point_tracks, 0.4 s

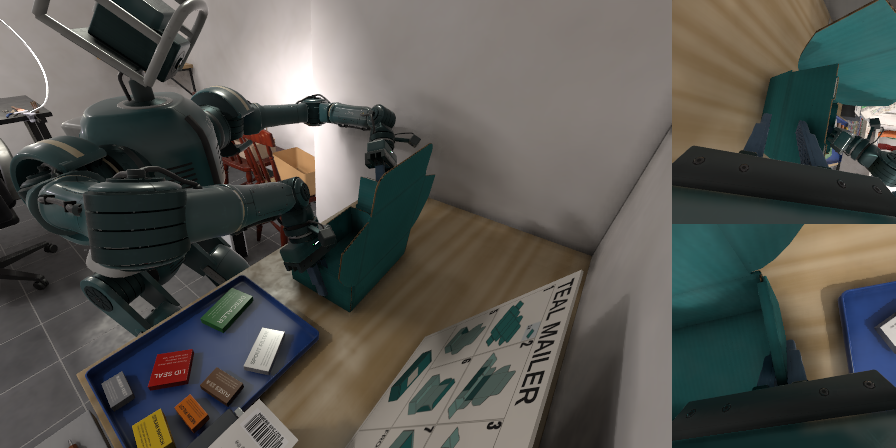R -24 133 663, 31 89 33, -60 45 -66, 9. L 123 -81 810, 0 98 -22, -46 -19 -87, 36. Base. Camera 512, 1 -83 -56
0: (304.4, 235.8, 0.624)
1: (328.0, 282.2, 0.672)
2: (319.4, 290.2, 0.653)
10: (381.4, 148.1, 0.836)
11: (379.4, 188.3, 0.786)
12: (386.5, 194.4, 0.834)
base: (0.000, 0.000, 0.000)

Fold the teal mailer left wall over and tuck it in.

0: (304.3, 239.1, 0.628)
1: (326.6, 286.2, 0.674)
2: (320.7, 291.7, 0.661)
10: (383.6, 149.1, 0.834)
11: (381.0, 189.6, 0.785)
12: (388.0, 195.5, 0.834)
base: (0.000, 0.000, 0.001)
